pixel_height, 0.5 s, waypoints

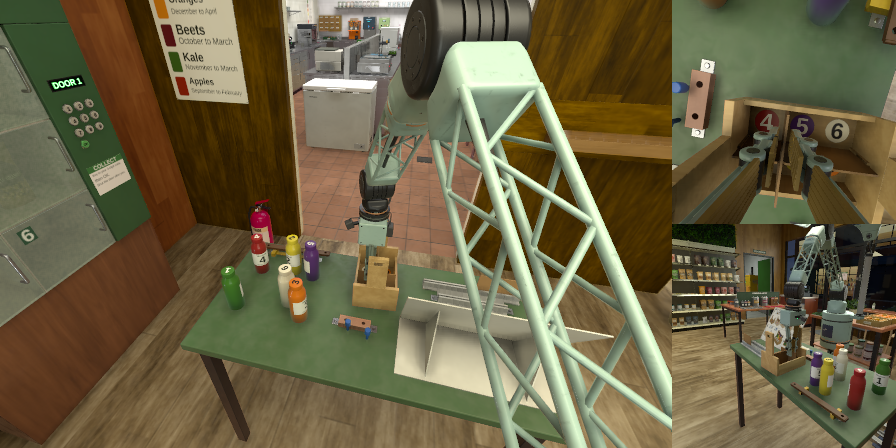R 114 724 743, 1 100 0, 16 0 99, 16. Base. Camera 814, 0 57 82, 100 0 0

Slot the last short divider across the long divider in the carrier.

R372259147500500501500
